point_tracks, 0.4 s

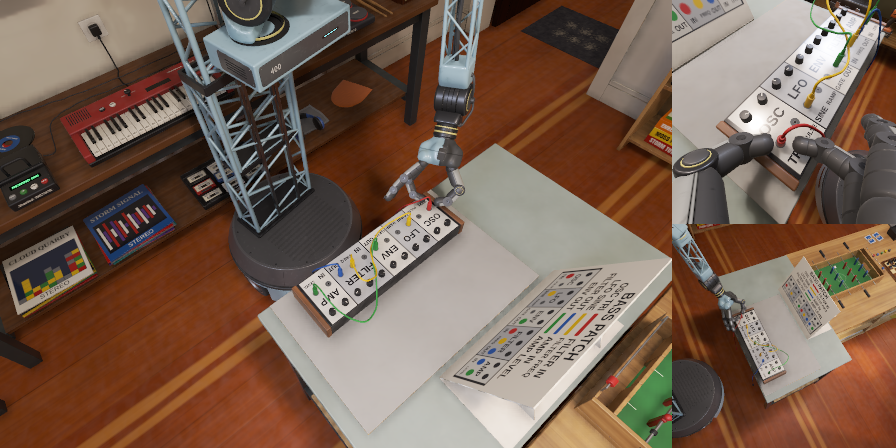R 250 -56 1129, -18 95 24, -95 -23 21, 22, tips 0 -25 158, 30 106 170, 0 20 160, -30 105 171. Base. Camera 1787, -6 -57 -82
0: (438.1, 158.1, 1.100)
1: (435.3, 203.9, 1.124)
2: (419.9, 200.5, 1.133)
3: (0.000, -0.025, 0.158)
4: (0.030, 0.106, 0.170)
5: (0.000, 0.020, 0.160)
6: (-0.030, 0.105, 0.171)
base: (0.000, 0.000, 0.000)

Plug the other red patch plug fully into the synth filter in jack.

0: (442.6, 132.3, 1.040)
1: (440.2, 181.3, 1.068)
2: (422.3, 177.5, 1.078)
4: (0.030, 0.123, 0.158)
5: (0.000, 0.023, 0.160)
6: (-0.030, 0.124, 0.158)
